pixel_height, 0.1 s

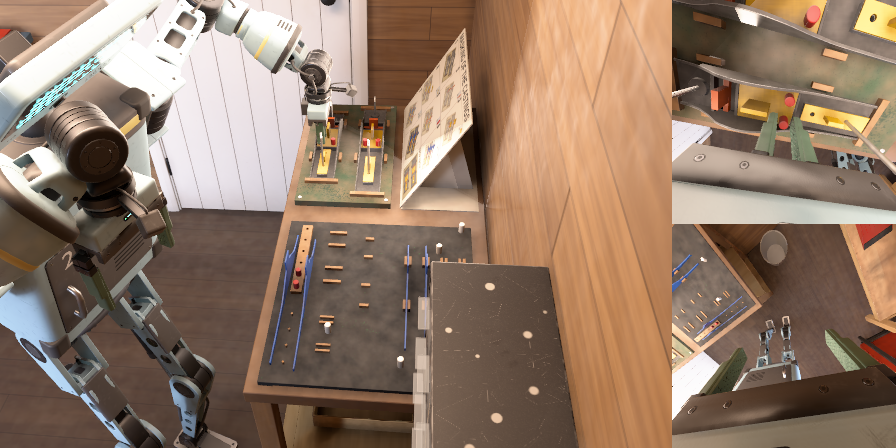R -290 634 571, 0 100 0, -47 0 -88, 110. L -86 1065 1412, 0 100 0, -10 0 -99, 19. Base. Camera 1124, -3 70 71, 100 5 0

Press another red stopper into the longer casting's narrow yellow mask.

R136267491 L320126091500500500500 B500500500
